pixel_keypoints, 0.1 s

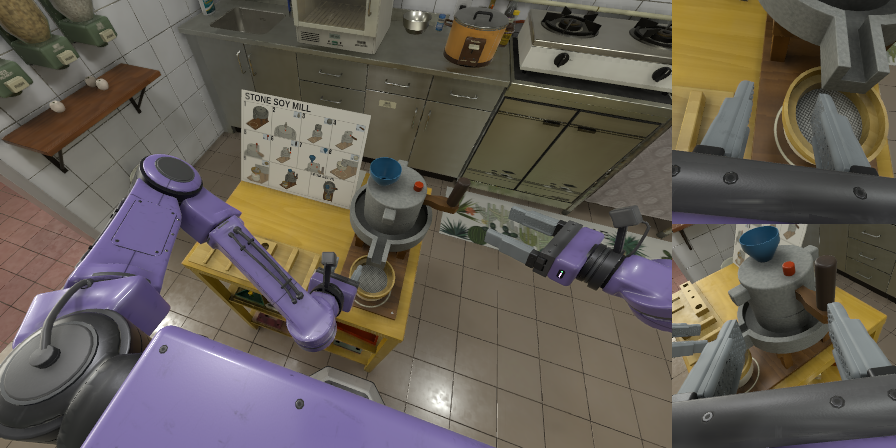R 311 4 498, -60 -43 67, 77 -52 36, 70. L 25 106 653, 31 -31 90, 92 31 -22, 50. Base. Head 18 56. Camera 724, 0 -56 -83

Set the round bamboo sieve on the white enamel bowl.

R746552500 L467587567498555557473542553 B500500500 E500500
